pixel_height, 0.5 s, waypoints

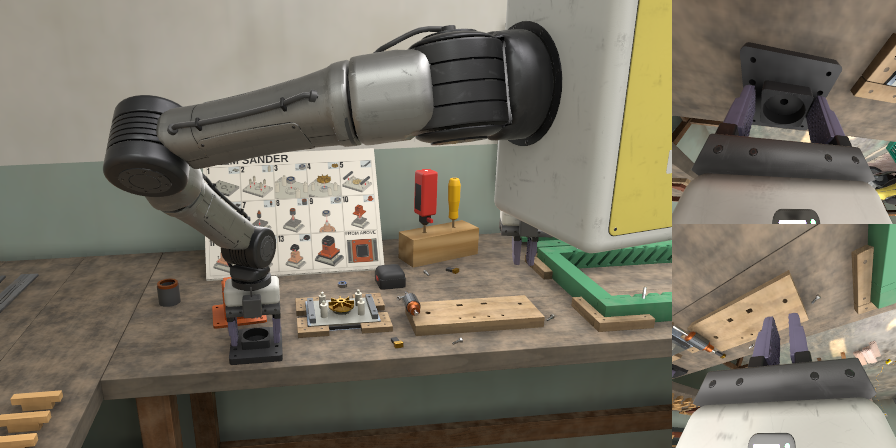R 358 445 1081, 0 100 0, 98 0 -18, 15. L -160 536 959, 0 100 0, 99 0 11, 65. Base. Camera 564, -1 32 95, 100 2 0

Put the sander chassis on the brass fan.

R522255119 L255335025500500500457 B500500500
